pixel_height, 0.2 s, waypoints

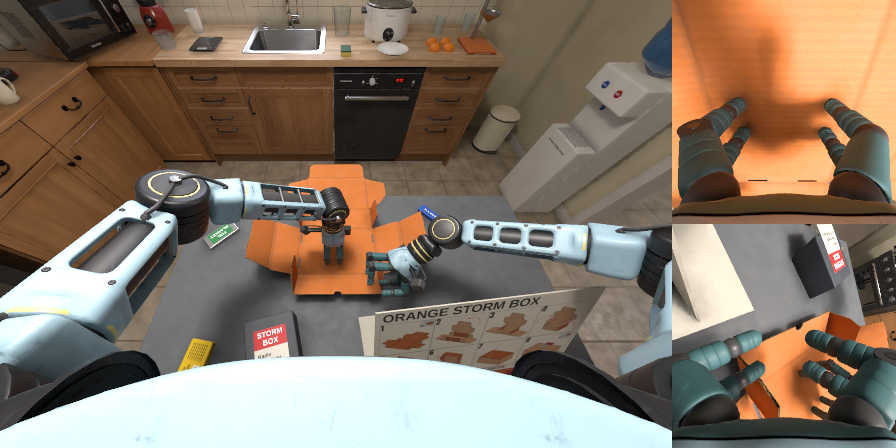R 93 568 180, -69 64 -33, -72 -62 32, 38, tips 19 -27 112, 19 27 111, -19 27 111, -19 -28 112. L -8 646 326, 0 100 0, -1 0 100, 81, tips 18 50 131, 19 -47 131, -19 -48 131, -19 50 131. Base. Head 0 57. Camera 663, 0 84 54, 100 0 0

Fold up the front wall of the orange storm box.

R370268109505499501499t500500499i500501500m500500500r500500499 L332249004500500500485t500497501i500504500m500500500r500497500 B500500500
